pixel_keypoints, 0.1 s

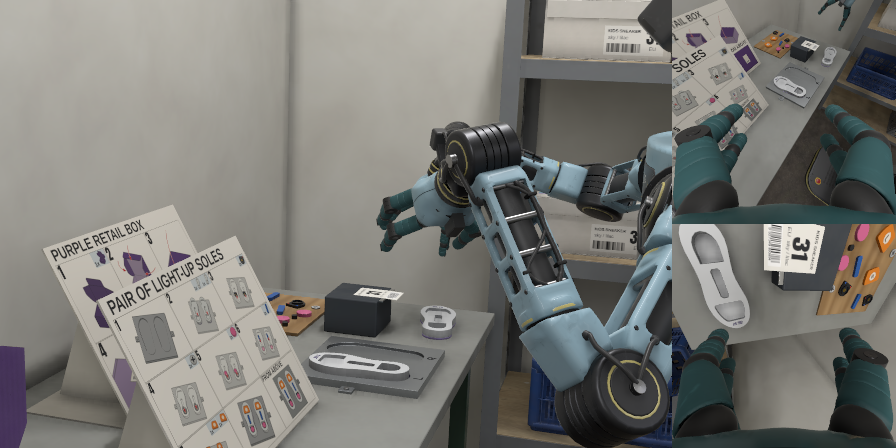R 167 21 2023, -33 84 43, -90 -41 11, 112, tips 19 -66 131, 19 66 131, -19 66 131, -19 -66 131. L 115 9 1304, -24 40 88, 96 -3 27, 85, tips 19 51 131, 19 -51 131, -19 -51 131, -19 51 131. Base. Camera 592, 3 -98 -19

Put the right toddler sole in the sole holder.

R603458508626548499564534498t500500500i500500500m500500500r500500500 L615451500622507500546510499t500500500i500500500m500500500r500500500 B500500500
